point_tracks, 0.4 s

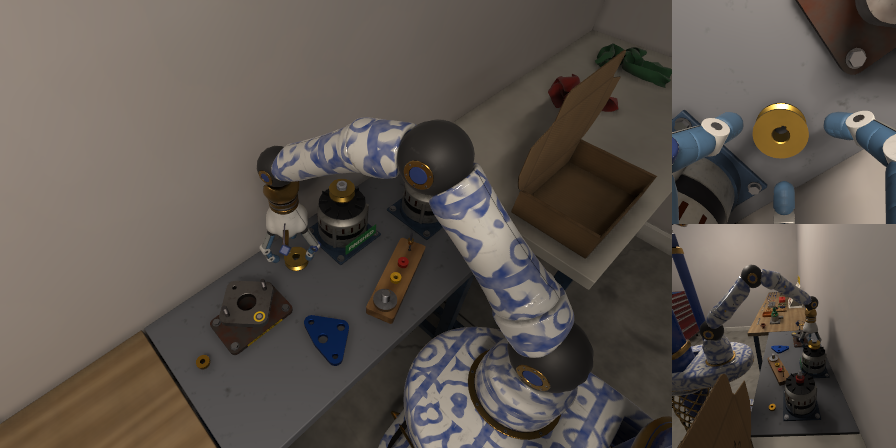R -100 56 957, 3 64 77, -89 -33 31, 69, tips 0 -43 146, 37 21 147, -37 21 147. Base. Camera 836, -2 -64 -77
0: (285.0, 212.9, 0.865)
1: (308.3, 254.5, 0.943)
2: (274.8, 241.0, 0.971)
3: (0.000, -0.043, 0.146)
4: (0.037, 0.021, 0.147)
5: (-0.037, 0.021, 0.147)
base: (0.000, 0.000, 0.000)

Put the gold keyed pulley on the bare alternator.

0: (285.8, 213.4, 0.871)
1: (308.7, 254.3, 0.951)
2: (274.6, 241.2, 0.976)
5: (-0.037, 0.022, 0.147)
